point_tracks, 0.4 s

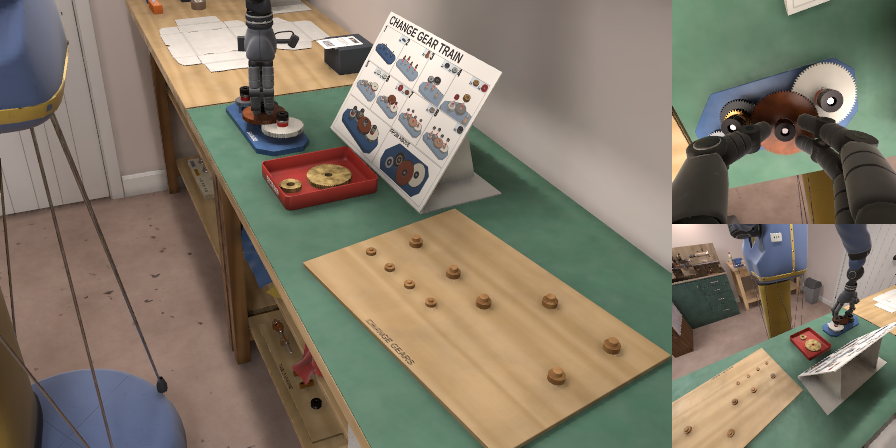R -169 -283 1610, -2 84 54, 7 54 -84, 32, tips 0 -28 177, 15 27 178, -15 27 178. Base. Camera 1571, 1 -84 -54
0: (259.8, 50.1, 1.545)
1: (262.2, 96.2, 1.632)
2: (261.8, 105.2, 1.588)
3: (0.000, -0.028, 0.177)
4: (0.015, 0.027, 0.178)
5: (-0.015, 0.027, 0.178)
base: (0.000, 0.000, 0.000)

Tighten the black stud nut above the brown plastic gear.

0: (259.4, 49.9, 1.545)
1: (255.0, 96.9, 1.627)
2: (267.7, 104.2, 1.593)
3: (0.000, -0.029, 0.177)
